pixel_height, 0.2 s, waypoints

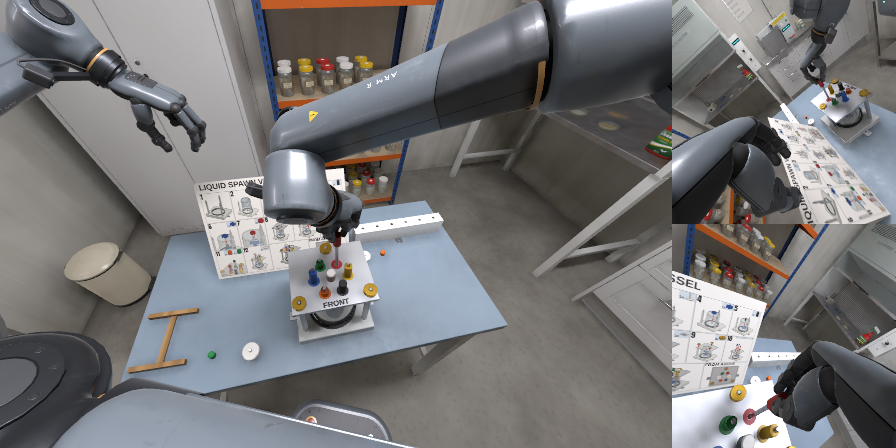R 0 374 313, 2 100 1, 56 -1 83, 7, tips 17 33 123, 24 56 125, 6 58 125, -14 43 57. L -330 260 461, 0 100 0, -99 0 -17, 40, tips 16 -18 123, 26 -75 125, 6 -75 125, -13 -40 67. Base. Head 10 48. Camera 671, 0 74 67, 100 0 0

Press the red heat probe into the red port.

R335231297500500501493t503524491i499488495m500486493r500500500 L180143411500501500501t500501500i500500500m500500500r500500500 B500500500 E497501
